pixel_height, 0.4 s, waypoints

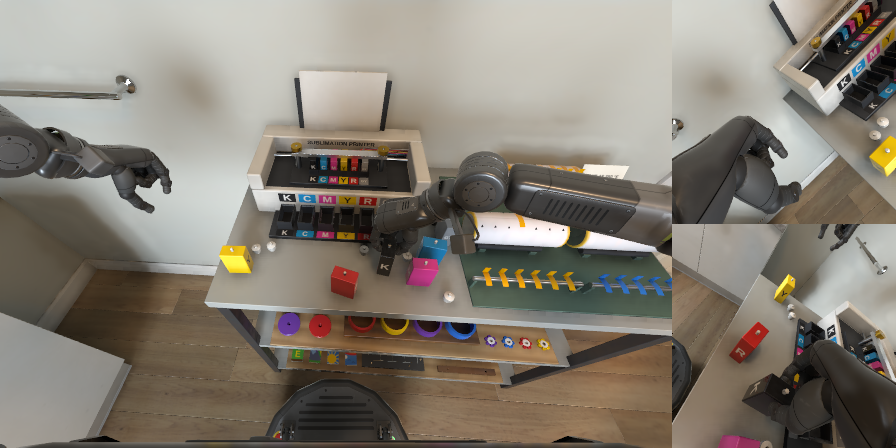R 108 465 307, 1 100 1, -97 0 25, 12, tips 15 27 124, 16 65 126, 7 44 69, -10 40 61, -21 40 55. L -342 370 362, 1 100 0, -27 1 -96, 21, tips 15 -22 124, 15 -72 126, 7 -44 74, -10 -40 66, -21 -39 59. Base. Head 0 50. Camera 563, 0 78 62, 100 0 0

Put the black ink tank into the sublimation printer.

R346221120500489500488t502517495i502483495m500500496r500501496l500501497 L157196192500500500499t500500500i500500500m500500500r500500500l500500500 B500500500
